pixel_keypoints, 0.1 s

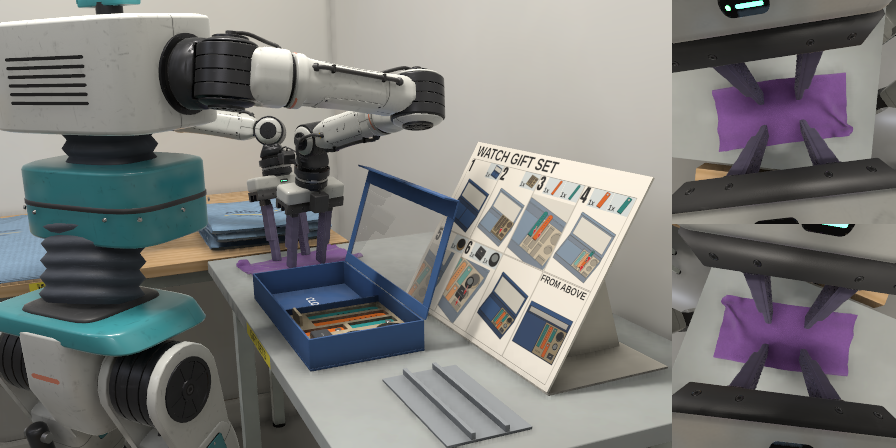R -60 72 1552, -7 91 41, 85 -16 51, 58. L -95 60 1606, 17 99 4, -84 16 -52, 58. Base. Camera 447, -4 -97 -23

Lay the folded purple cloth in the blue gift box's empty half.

R473474501453559501486549501 L445460501438549501470539501 B500500500
